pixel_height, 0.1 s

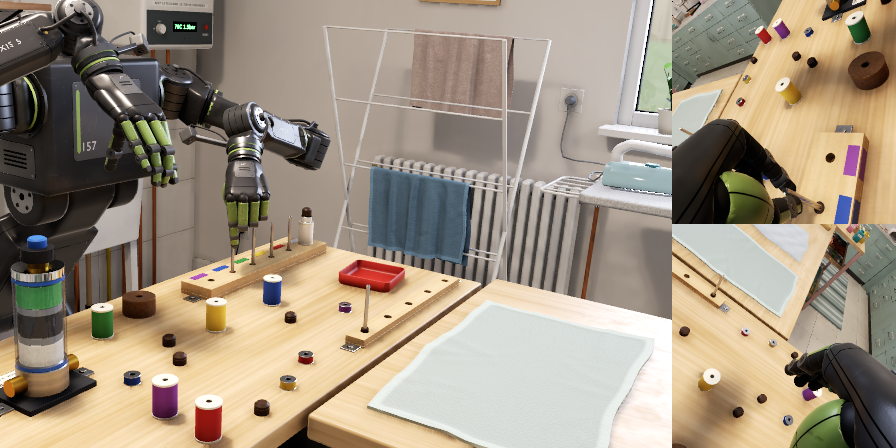R -267 235 1090, 0 100 0, 85 0 -53, 96, tips 15 -12 123, 21 106 124, 4 101 125, -13 105 122, -28 104 102. L -153 394 1303, 0 100 -7, -16 7 98, 0, tips 15 -40 125, 16 -56 126, 6 -44 68, -10 -41 60, -21 -40 55. Base. Camera 476, 2 26 96, 100 -6 0

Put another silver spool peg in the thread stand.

R139169241500500500478i495500500m501445465r501441472l505450496 L234238082500500500501t501494499i501506498m500500500r500500500l501500500 B500500500
